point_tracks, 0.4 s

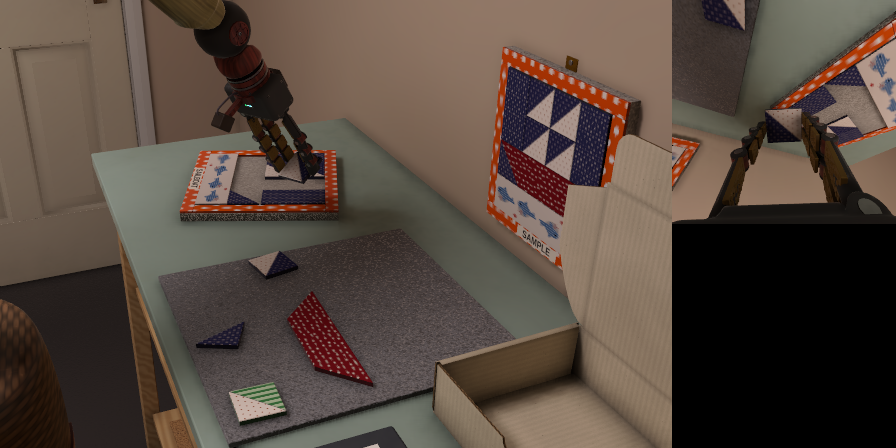R -68 -108 1356, 35 63 70, -76 -24 60, 56. Base. Camera 653, 0 -89 -46
0: (265.8, 107.1, 1.273)
1: (311.6, 163.3, 1.333)
2: (278.8, 154.5, 1.379)
base: (0.000, 0.000, 0.000)

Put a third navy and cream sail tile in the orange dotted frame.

0: (280.0, 96.1, 1.327)
1: (318.4, 153.4, 1.390)
2: (281.6, 151.6, 1.421)
